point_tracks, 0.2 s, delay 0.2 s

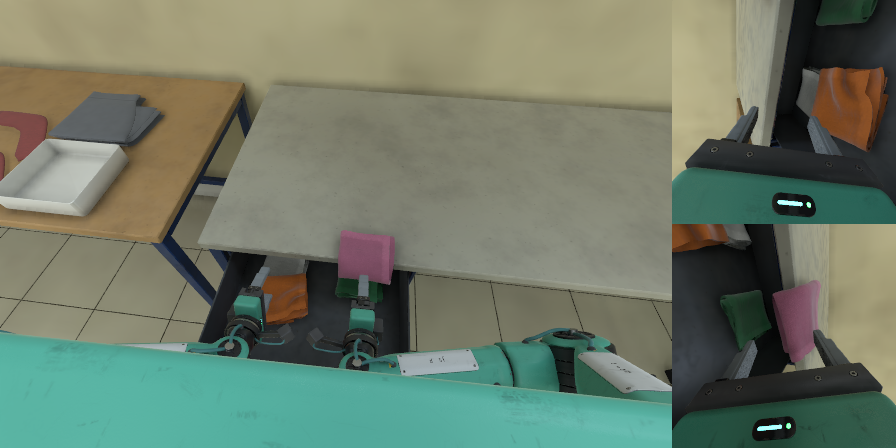R 61 167 702, 10 -51 85, 3 -85 -52, 84. L -168 147 714, 11 -49 86, -5 87 50, 74. Base. Head 6 54. Camera 1470, 0 -58 -81
0: (359.2, 337.1, 0.600)
1: (359.3, 309.9, 0.729)
2: (362.8, 277.4, 0.675)
10: (246.3, 323.9, 0.611)
11: (266.1, 299.1, 0.738)
12: (263.3, 269.1, 0.691)
base: (0.000, 0.000, 0.000)
head: (0.098, 0.947)

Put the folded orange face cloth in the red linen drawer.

0: (359.5, 332.6, 0.619)
1: (359.1, 304.7, 0.749)
2: (363.0, 272.6, 0.686)
10: (246.2, 323.9, 0.611)
11: (266.1, 299.1, 0.738)
12: (263.3, 269.1, 0.691)
